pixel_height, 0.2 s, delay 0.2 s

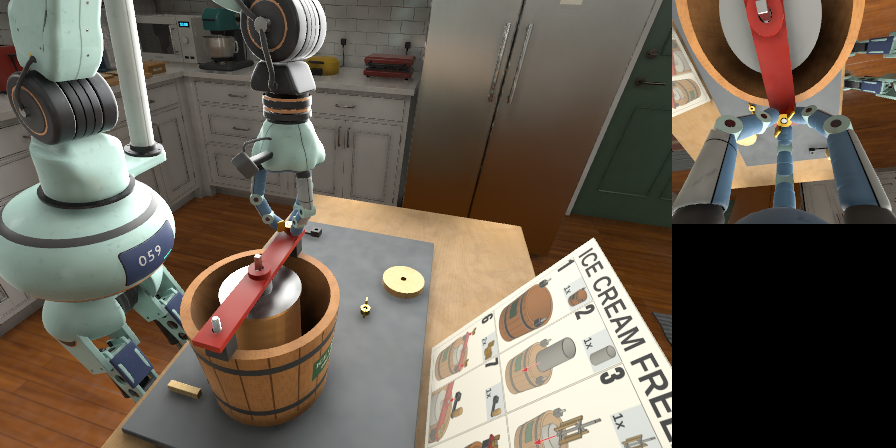R -59 272 441, -1 100 -4, -56 2 83, 12, tips 0 -15 146, 14 7 146, -9 7 146. Base. Camera 499, 1 53 85, 100 -2 0

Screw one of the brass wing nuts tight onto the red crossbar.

R290222226500604501488t501511495i485491491m509495496 B500500500
